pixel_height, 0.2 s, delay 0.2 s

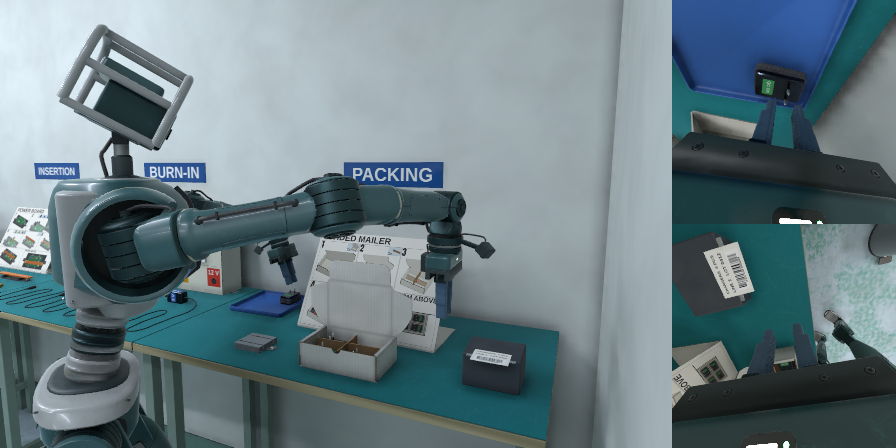R 215 303 932, 0 100 0, -45 0 -89, 24. L -157 414 1607, 29 95 -14, 46 -1 89, 22. Base. Camera 493, 0 14 99, 100 1 0

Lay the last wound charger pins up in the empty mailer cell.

L291287051500499500500 B500500500
